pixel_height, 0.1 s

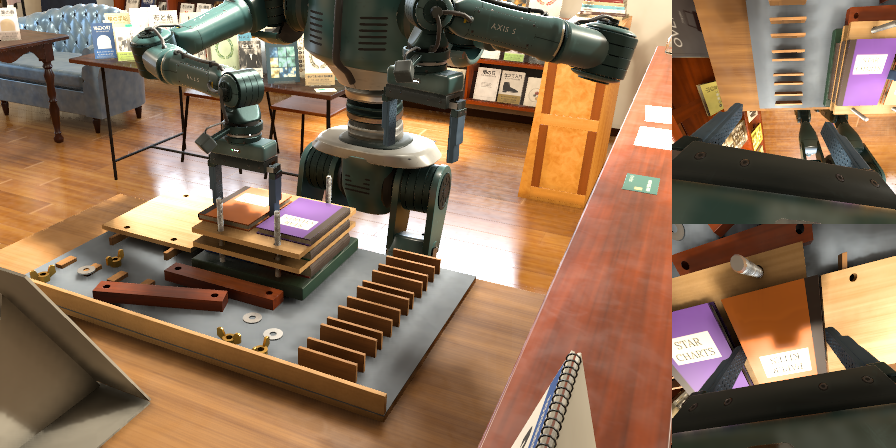R -155 488 1152, 0 100 0, -89 0 45, 110. L 138 339 1043, 0 100 0, -75 0 66, 110. Base. Camera 603, 1 42 91, 100 -2 0

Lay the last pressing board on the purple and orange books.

R245200119498500496500 B500500500
